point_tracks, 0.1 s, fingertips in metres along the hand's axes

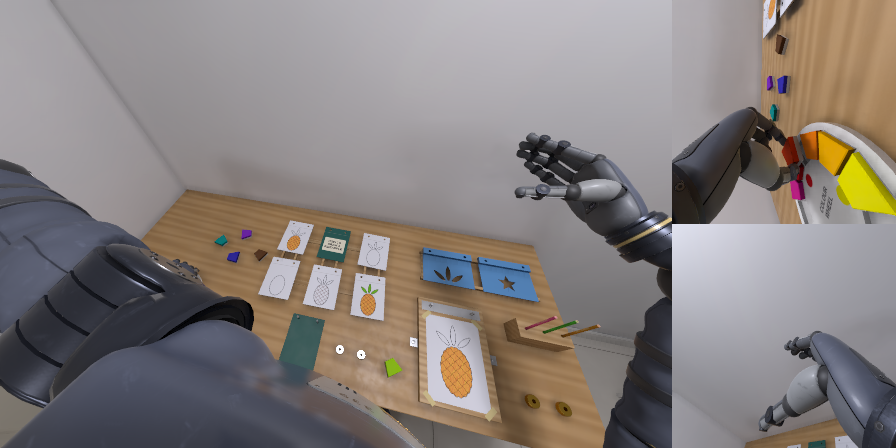R 297 -91 345, -88 -35 33, 47 -78 42, 96, tips 15 -12 123, 21 106 124, 4 106 125, -13 107 122, -28 104 102. L -488 170 726, -48 14 87, -67 59 -46, 18, tips 16 -23 124, 16 -68 126, 6 -45 62, -10 -43 56, -22 -42 51. Base. Camera 720, 0 -62 -79
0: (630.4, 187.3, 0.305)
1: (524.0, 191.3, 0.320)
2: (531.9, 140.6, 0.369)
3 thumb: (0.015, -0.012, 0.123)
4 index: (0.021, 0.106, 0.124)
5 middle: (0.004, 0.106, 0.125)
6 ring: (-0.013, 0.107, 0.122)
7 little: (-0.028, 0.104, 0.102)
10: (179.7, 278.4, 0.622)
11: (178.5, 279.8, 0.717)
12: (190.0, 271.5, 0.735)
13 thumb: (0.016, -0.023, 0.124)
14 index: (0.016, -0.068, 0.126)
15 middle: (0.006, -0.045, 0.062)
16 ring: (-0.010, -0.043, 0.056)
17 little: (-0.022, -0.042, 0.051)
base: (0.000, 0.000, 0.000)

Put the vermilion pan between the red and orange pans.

0: (630.4, 187.3, 0.306)
1: (524.1, 191.3, 0.320)
2: (531.9, 140.6, 0.369)
10: (181.1, 279.8, 0.627)
11: (182.0, 279.1, 0.726)
12: (188.9, 274.2, 0.737)
13 thumb: (0.017, -0.037, 0.121)
14 index: (0.017, -0.053, 0.122)
15 middle: (0.006, -0.044, 0.063)
17 little: (-0.021, -0.042, 0.051)
